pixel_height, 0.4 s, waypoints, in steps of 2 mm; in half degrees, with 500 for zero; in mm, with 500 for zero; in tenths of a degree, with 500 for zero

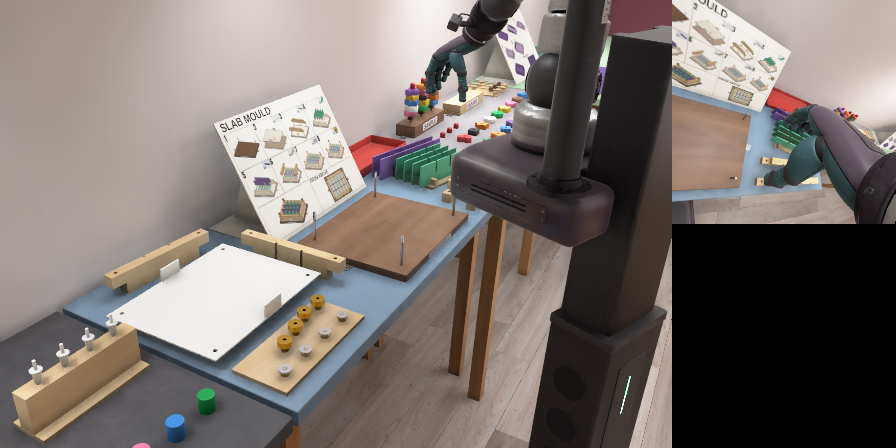R 251 362 1438, 0 100 0, -61 0 79, 83, tips 15 -2 124, 21 95 125, 4 96 125, -12 96 122, -28 96 106. Base. Camera 1524, 0 44 90, 100 -1 0

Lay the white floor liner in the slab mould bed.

R406113562500493500468t500518500i500483500m500482500r500482500l501482503
